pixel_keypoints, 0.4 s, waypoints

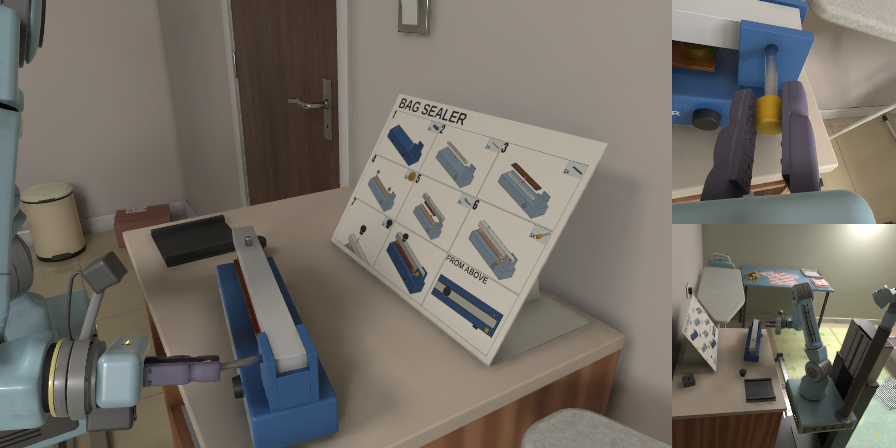R -116 131 457, 96 3 27, 27 -5 -96, 17. Base. Camera 398, -2 -91 -40

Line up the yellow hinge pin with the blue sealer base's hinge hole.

R225726498372708508373726488 B500500500
